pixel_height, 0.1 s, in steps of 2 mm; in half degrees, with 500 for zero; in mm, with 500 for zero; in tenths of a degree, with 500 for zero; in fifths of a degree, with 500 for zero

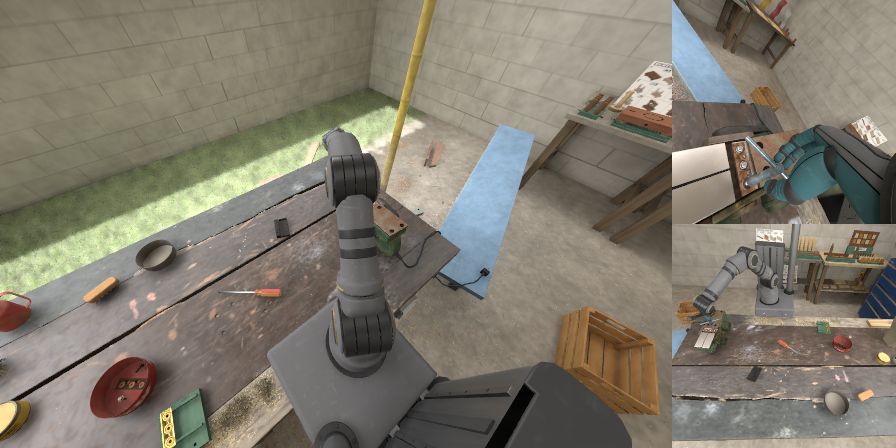R 100 549 563, 0 100 0, 91 0 -42, 22, tips 13 22 105, 20 56 105, 6 57 105. Base. Head -38 52. Camera 1561, 0 78 62, 100 0 0

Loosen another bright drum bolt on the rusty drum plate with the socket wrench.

R363200490500498501499t500500500i500500500m500499500 B500500500 E500500
